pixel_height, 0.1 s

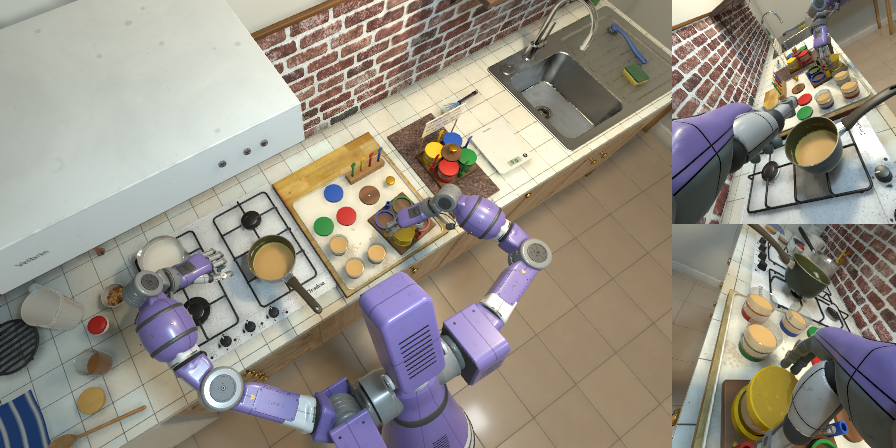R 245 1305 539, -1 100 1, -99 -1 -13, 84, tips 15 -3 124, 24 96 125, 7 97 126, -10 40 66. L -345 1111 312, 8 100 5, -66 9 -75, 0, tips 65 -95 80, 23 -80 105, 5 -84 111, -13 -79 106. Base. Camera 1411, 1 92 40, 100 -1 0

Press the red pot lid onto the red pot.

R404229106500500500499t500499500i500500500m500501500r500500500 Lt500500500i500499500m500499500r500500500 B500500500
